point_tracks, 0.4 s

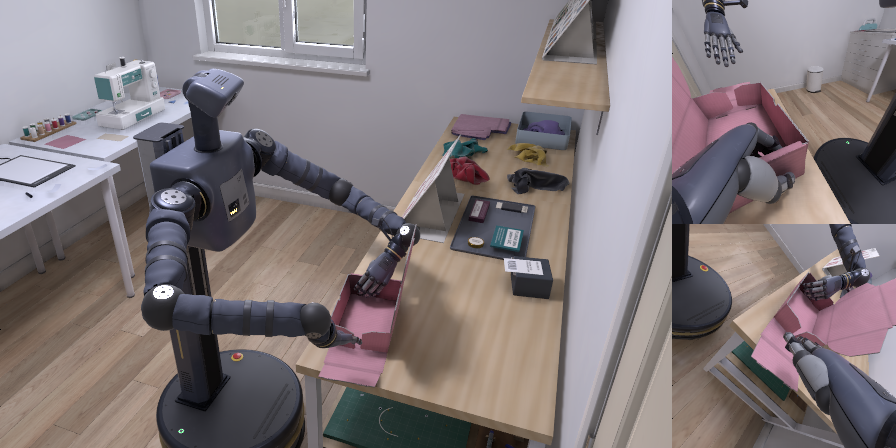R -11 349 1347, 10 94 33, 28 -35 90, 29, tips 55 104 74, 27 144 97, 5 153 102, -17 144 97, -40 123 85. L 75 196 1770, -52 66 55, 37 -41 83, 6, tips 14 -38 124, 21 -60 125, 4 -58 124, -12 -60 121, -27 -58 109. Base. Camera 1085, -1 -87 -50
0: (324.8, 325.1, 1.308)
1: (327.3, 375.4, 1.325)
2: (333.2, 363.5, 1.369)
3: (0.055, 0.104, 0.074)
4: (0.027, 0.144, 0.097)
5: (0.005, 0.153, 0.102)
6: (-0.017, 0.144, 0.097)
7: (-0.040, 0.123, 0.085)
10: (380.2, 261.7, 1.704)
11: (360.2, 283.3, 1.781)
12: (357.4, 287.6, 1.759)
13: (0.014, -0.038, 0.124)
14: (0.021, -0.060, 0.125)
15: (0.004, -0.058, 0.124)
16: (-0.012, -0.060, 0.121)
17: (-0.027, -0.058, 0.109)
base: (0.000, 0.000, 0.000)

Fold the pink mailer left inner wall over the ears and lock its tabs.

0: (321.0, 342.8, 1.279)
1: (319.9, 398.0, 1.269)
2: (325.9, 389.2, 1.316)
3: (0.055, 0.104, 0.075)
4: (0.026, 0.144, 0.097)
7: (-0.040, 0.122, 0.085)
10: (381.5, 267.3, 1.714)
11: (360.0, 288.0, 1.789)
12: (357.9, 291.2, 1.772)
13: (0.015, -0.043, 0.122)
14: (0.021, -0.057, 0.124)
15: (0.004, -0.058, 0.125)
